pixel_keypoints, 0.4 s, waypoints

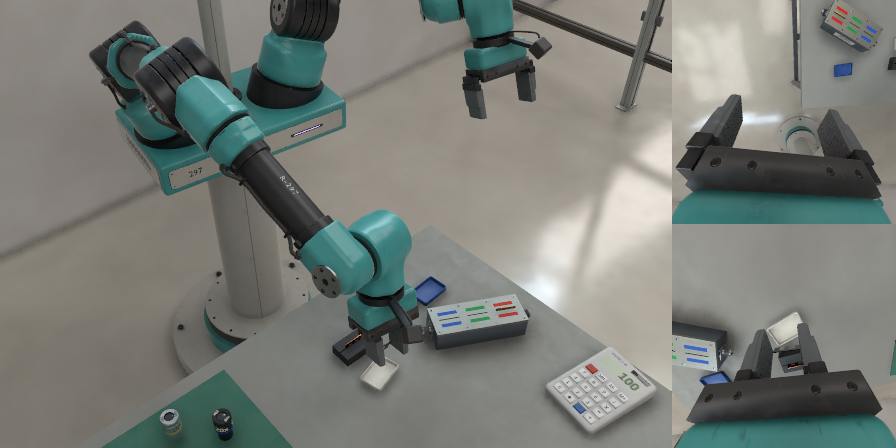R 79 193 1081, 12 87 48, -84 35 -42, 34. L 292 -213 1217, 23 91 36, -89 34 -30, 94. Camera 1704, -2 -75 -66

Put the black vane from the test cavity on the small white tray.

R544598502554684499545694512 L654215500
